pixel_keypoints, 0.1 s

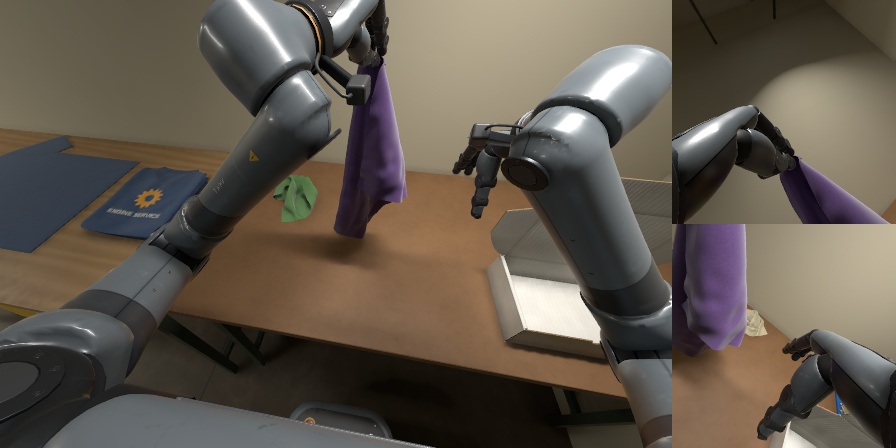R 246 -67 445, 0 66 75, 15 -74 65, 96, tips 17 -13 122, 29 106 123, 6 107 125, -18 107 121. L 58 -256 358, 42 -10 90, -33 91 25, 0, tips 18 -37 125, 24 -52 125, 6 -51 126, -13 -47 121. Base. Head 9 49. Camera 625, 0 -66 -75

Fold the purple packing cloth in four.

R666350500 L507134467539237474545208467t503467485i499518492m500511494r500500500
